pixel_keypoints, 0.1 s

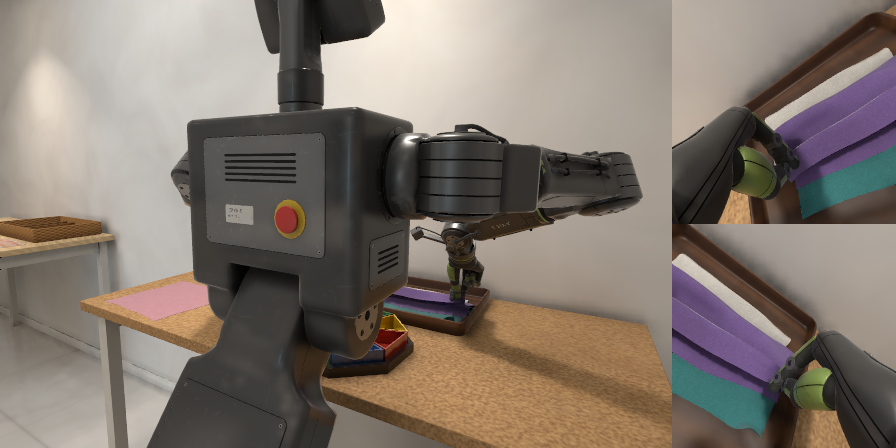R 303 185 1010, -4 98 20, 52 -15 84, 0, tips 12 57 119, 23 43 123, 5 69 124, -10 43 56, -22 42 51. L 134 168 1130, 7 99 13, -53 15 -83, 0, tips 13 -44 120, 23 -43 123, 6 -54 122, -10 -43 56, -22 -42 51. Base. Camera 386, 1 -99 -14

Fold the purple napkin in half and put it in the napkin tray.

R623545499616615497618612497t507521487i495489494m500489497r500500500l501499501 L544530499544593497547590497t506479489i495512493m499509496r500500500l501501500 B500500500
